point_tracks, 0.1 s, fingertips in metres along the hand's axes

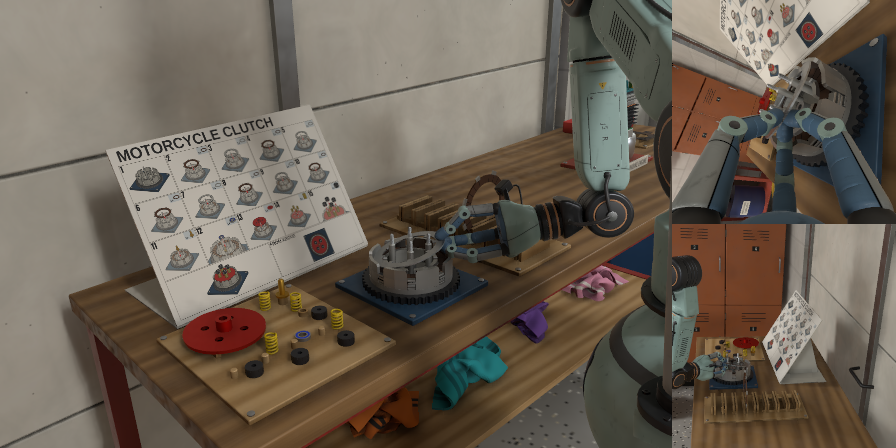R 179 27 1018, -97 19 17, 24 91 33, 0, tips 0 -9 146, 5 4 146, -5 4 146. Base. Camera 1334, -6 -93 -37
0: (517.8, 225.8, 0.998)
1: (442.5, 234.0, 1.015)
2: (444.7, 245.0, 1.022)
3 thumb: (0.000, -0.009, 0.146)
4 index: (0.005, 0.004, 0.146)
5 middle: (-0.005, 0.004, 0.146)
base: (0.000, 0.000, 0.000)

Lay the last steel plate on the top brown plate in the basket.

0: (518.5, 225.4, 0.998)
1: (443.2, 233.5, 1.015)
2: (445.4, 244.5, 1.021)
3 thumb: (0.000, -0.001, 0.142)
4 index: (-0.004, -0.001, 0.140)
5 middle: (0.004, -0.002, 0.140)
